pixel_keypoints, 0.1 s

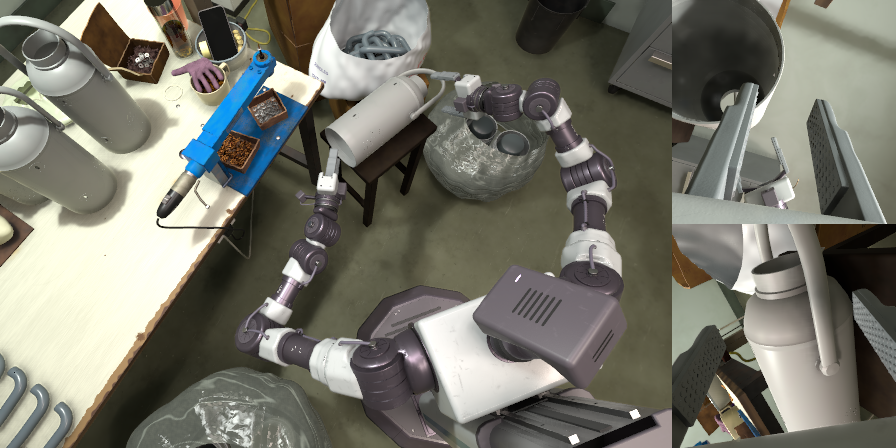R 304 -377 1165, -50 -36 79, 43 68 59, 100. L -2 -191 1112, 14 -92 38, -10 -39 -91, 38. Camera 1663, -4 -32 -95

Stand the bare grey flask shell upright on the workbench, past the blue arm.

R629310521593276520604329518 L495445508
